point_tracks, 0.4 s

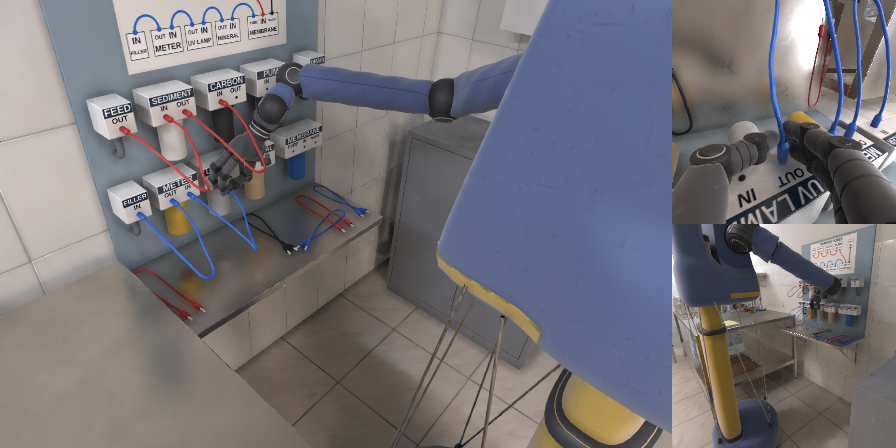R -316 -107 1280, -57 76 32, -53 -4 -85, 7, tips 0 -17 176, 15 6 179, -15 18 178. Base. Camera 1644, 4 -82 -57
0: (245.0, 151.3, 1.242)
1: (227.2, 186.0, 1.292)
2: (220.2, 184.9, 1.269)
3: (0.000, -0.017, 0.176)
4: (0.015, 0.006, 0.179)
5: (-0.015, 0.018, 0.178)
base: (0.000, 0.000, 0.000)

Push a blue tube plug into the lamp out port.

0: (245.1, 151.4, 1.243)
1: (226.4, 185.9, 1.289)
2: (221.2, 185.1, 1.272)
3: (0.000, -0.004, 0.172)
4: (0.015, -0.002, 0.174)
5: (-0.015, 0.007, 0.175)
